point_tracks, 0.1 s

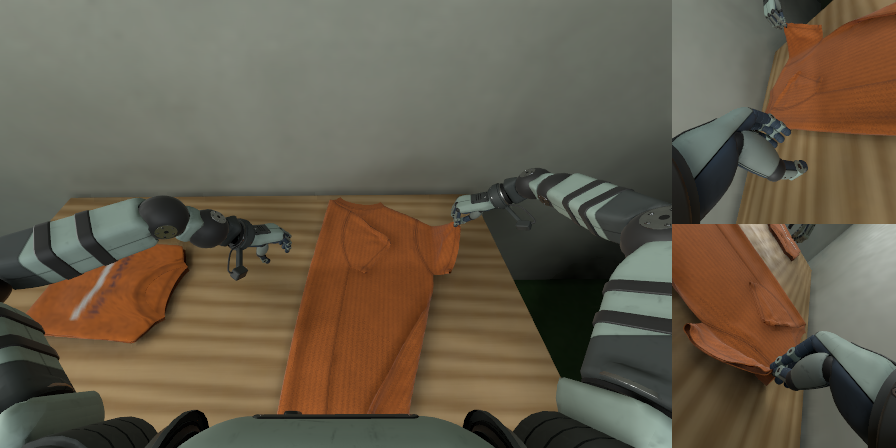R 352 -4 715, -1 56 83, -97 -21 13, 0, tips 13 39 102, 18 43 106, 4 33 103, -11 39 102. L -148 74 618, 1 61 79, -77 51 -39, 40, tips 12 -13 105, 18 -66 106, 3 -66 105, -11 -66 102. Base. Head 0 52. Camera 685, 0 -61 -79
0: (477.3, 194.4, 0.615)
1: (460.5, 222.3, 0.714)
2: (453.4, 220.8, 0.716)
3: (0.013, 0.039, 0.102)
4: (0.018, 0.043, 0.106)
5: (0.004, 0.033, 0.103)
6: (-0.011, 0.039, 0.102)
10: (264.4, 223.4, 0.523)
11: (265.2, 259.7, 0.606)
12: (285.8, 246.3, 0.630)
13: (0.012, -0.013, 0.105)
14: (0.018, -0.066, 0.106)
15: (0.003, -0.066, 0.105)
16: (-0.011, -0.066, 0.102)
base: (0.000, 0.000, 0.000)
head: (-0.001, 0.906)

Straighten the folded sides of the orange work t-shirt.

0: (473.2, 186.6, 0.602)
1: (456.7, 216.2, 0.701)
2: (449.4, 214.7, 0.703)
3: (0.019, 0.071, 0.080)
4: (0.015, 0.017, 0.091)
5: (0.005, 0.026, 0.098)
10: (264.5, 223.3, 0.524)
11: (265.2, 259.7, 0.607)
12: (285.9, 246.2, 0.630)
14: (0.018, -0.065, 0.106)
15: (0.003, -0.065, 0.105)
head: (0.002, 0.907)
